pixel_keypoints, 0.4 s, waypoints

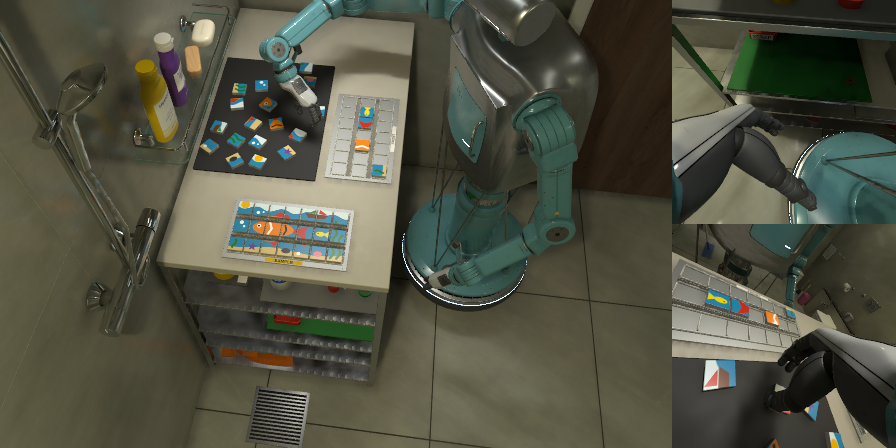R -85 -317 1815, 1 54 84, 69 61 -39, 44, tips 15 17 124, 22 76 126, 4 76 125. L 341 156 1977, 24 -11 96, 81 -52 -27, 96, tips 15 12 123, 21 -106 124, 4 -106 125. Base. Camera 2219, 0 -54 -84

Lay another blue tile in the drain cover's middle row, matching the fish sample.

R453281511453313514460338507t500500500i500499500m500500500 L601582500 B500500500
